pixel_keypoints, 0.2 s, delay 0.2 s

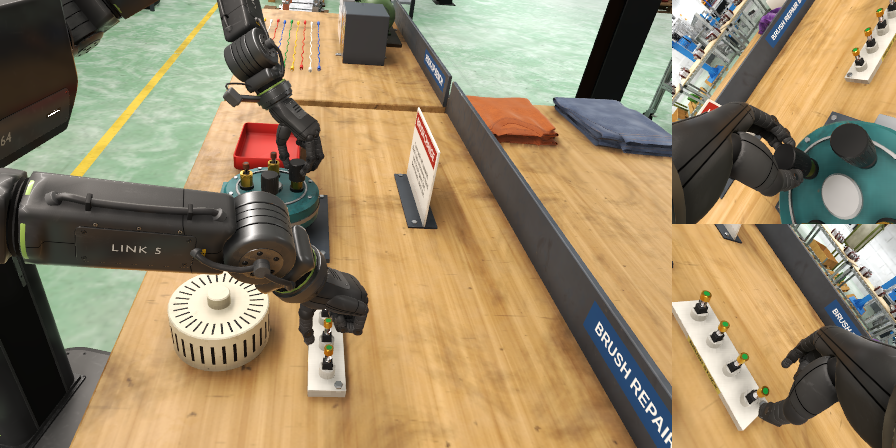R -5 134 624, -7 83 56, 91 -18 38, 30, tips 13 10 105, 12 69 105, 5 37 62, -9 33 56, -18 33 50. L -70 -105 893, -8 82 57, -93 -27 26, 23, tips 12 -21 104, 21 -55 105, 6 -57 105, -8 -35 47, -18 -35 43. Base. Camera 1435, 7 -82 -56

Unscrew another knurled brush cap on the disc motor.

R502544500475665499515649501t500500500i500501500m500500500r500500500l500500500 L463315500454414485467408514t502492498i498504499m499505498r500500499l500500500 B500500500
